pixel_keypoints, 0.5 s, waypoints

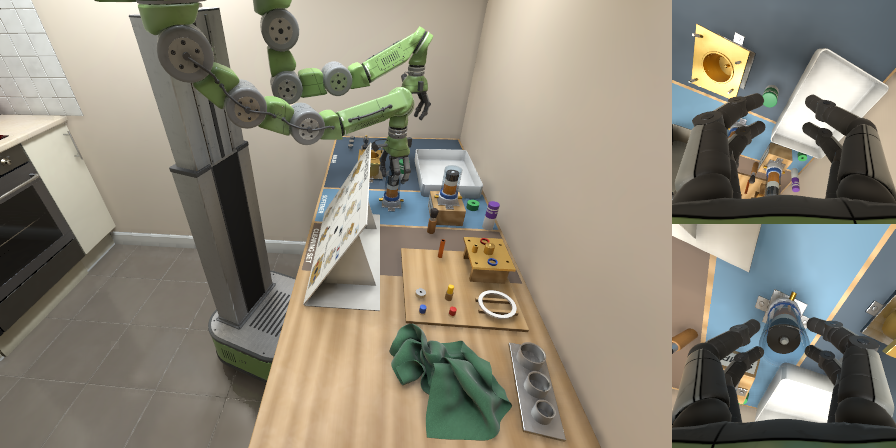R 199 -163 1196, 2 81 59, -34 -55 76, 51, tips 18 -34 146, 18 33 146, -18 34 146, -18 -34 146. L 287 -411 1321, 2 81 58, 95 -20 25, 45, tips 18 31 146, 18 -30 146, -18 -31 147, -18 32 146. Base. Camera 683, -2 -81 -59

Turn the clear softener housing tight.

R559380500568429519544428481t500500500m500500500r500500500 L577289500582336501565340499t500500500i500499500m500500500r500500500 B500500500
